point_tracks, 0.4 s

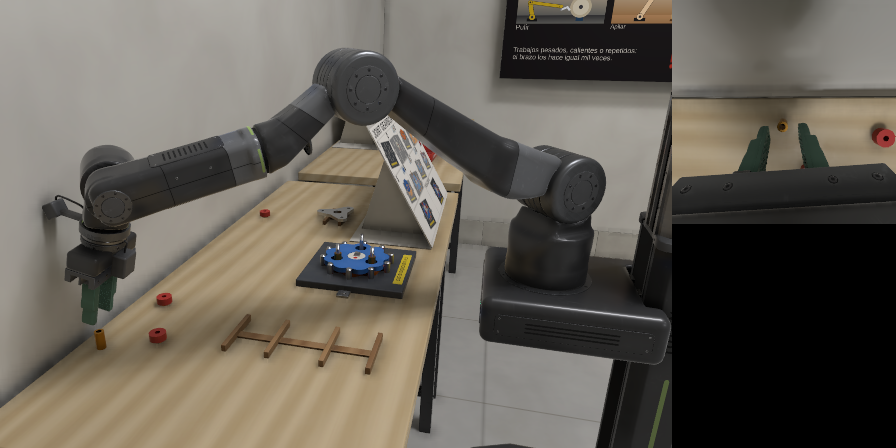R -371 133 856, -24 89 39, 18 -35 92, 33. Base. Camera 494, 0 -94 -35
0: (102.9, 240.6, 0.809)
1: (86.9, 316.7, 0.832)
2: (106.6, 300.0, 0.880)
base: (0.000, 0.000, 0.000)

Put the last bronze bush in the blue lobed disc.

0: (104.8, 250.9, 0.816)
1: (87.8, 326.0, 0.837)
2: (107.1, 309.0, 0.886)
